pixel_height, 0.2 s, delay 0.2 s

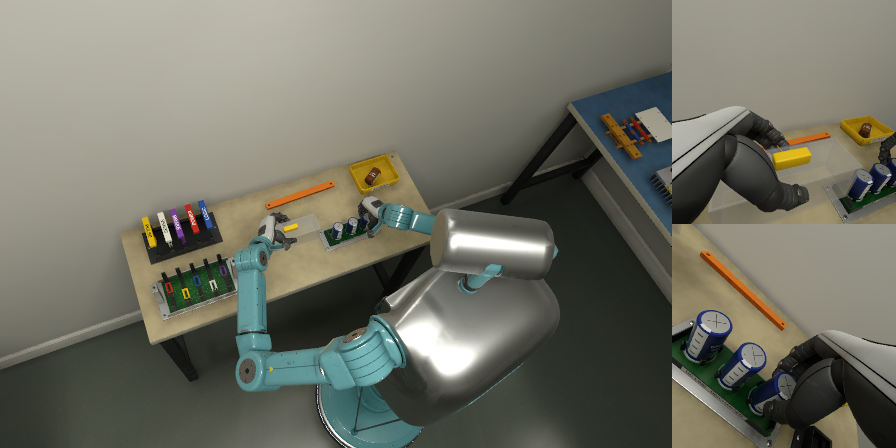R 268 1474 784, -1 100 1, -41 -1 91, 26, tips 15 26 124, 24 67 126, 5 66 125. L 14 1363 673, 65 71 28, 39 0 -92, 50, tips 14 -15 124, 20 -80 125, 3 -80 125. Base. Camera 1536, 10 88 46, 99 -11 0

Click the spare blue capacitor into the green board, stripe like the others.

R366222042498500497485t506538485i496479493m501484493 L288229173500500500485t503462489i500526494m501514497 B500500500
